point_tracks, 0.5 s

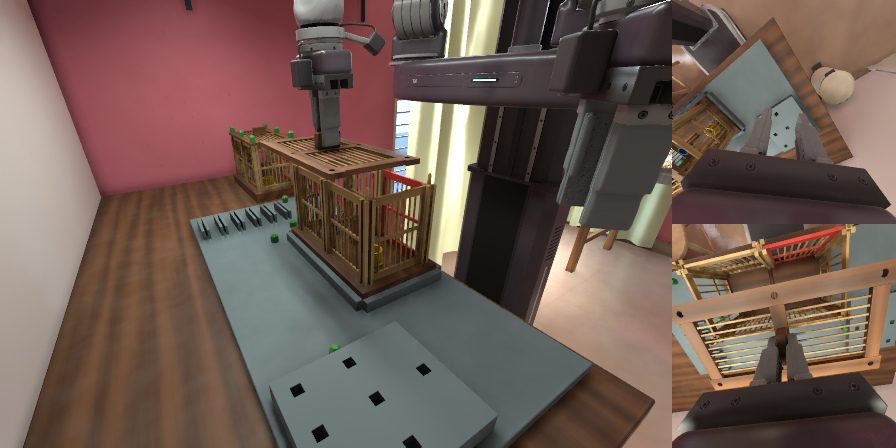R -15 -143 508, 5 90 44, 50 36 -79, 13. L 200 -18 240, 2 90 43, -25 42 -87, 34. Base. Camera 1137, -3 -90 -43
0: (320.7, 53.5, 0.455)
1: (321.5, 135.0, 0.521)
2: (331.1, 137.7, 0.495)
10: (657.3, 16.6, 0.188)
11: (610.9, 213.7, 0.216)
12: (577.0, 188.8, 0.263)
base: (0.000, 0.000, 0.000)

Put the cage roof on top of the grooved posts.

0: (351.5, 65.3, 0.497)
1: (351.0, 139.6, 0.558)
2: (357.2, 141.3, 0.543)
10: (657.0, 16.6, 0.189)
11: (610.8, 213.6, 0.216)
12: (576.9, 188.8, 0.263)
